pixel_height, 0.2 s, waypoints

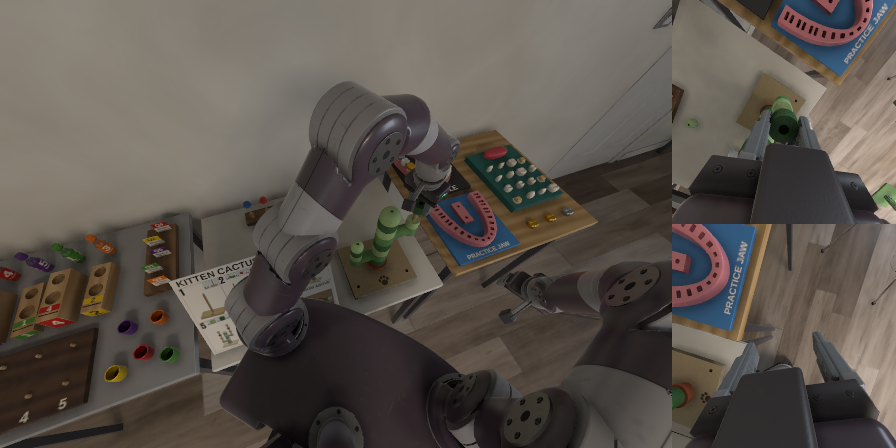R 491 670 219, 31 90 30, 71 -1 -70, 78. L 231 551 422, 15 98 13, 66 0 -75, 38. Base. Head 25 57. Camera 888, 0 84 55, 100 0 0

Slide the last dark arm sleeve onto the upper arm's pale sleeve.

R517291218 L418208321500500500490 B500500500
